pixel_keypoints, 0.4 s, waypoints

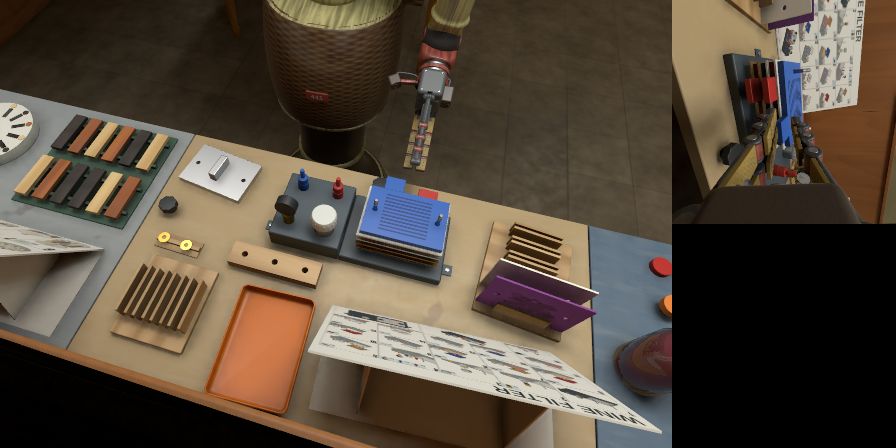R 166 -136 843, -23 96 -15, -12 -18 -98, 19. Base. Camera 785, 2 -50 -87

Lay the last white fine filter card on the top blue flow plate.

R621346338618440407617446406 B500500500
